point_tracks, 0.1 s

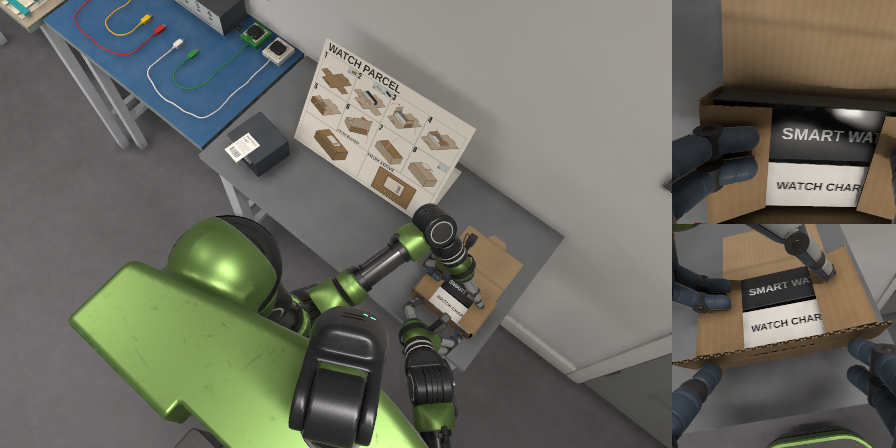R 226 217 1295, 43 -19 88, 70 68 -20, 95, tips 0 -57 145, 12 56 147, -12 56 147. L 269 139 1357, 6 43 90, 76 57 -32, 95, tips 0 88 139, 12 -25 131, -12 -25 131. Base. Camera 1349, 1 -39 -92
0: (418.3, 338.0, 1.189)
1: (415.9, 300.7, 1.306)
2: (453.3, 337.2, 1.283)
3: (0.000, -0.057, 0.145)
4: (0.012, 0.056, 0.147)
5: (-0.012, 0.056, 0.147)
10: (454.7, 262.8, 1.249)
11: (468.1, 296.1, 1.339)
12: (428.4, 266.8, 1.376)
13: (0.000, 0.088, 0.139)
14: (0.012, -0.025, 0.131)
15: (-0.012, -0.025, 0.131)
base: (0.000, 0.000, 0.000)

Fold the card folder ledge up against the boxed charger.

0: (422.4, 332.3, 1.195)
1: (420.8, 294.7, 1.311)
2: (458.0, 331.4, 1.287)
5: (-0.012, 0.055, 0.146)
10: (452.7, 263.5, 1.257)
11: (466.6, 297.1, 1.345)
12: (427.3, 268.5, 1.383)
14: (0.012, -0.023, 0.131)
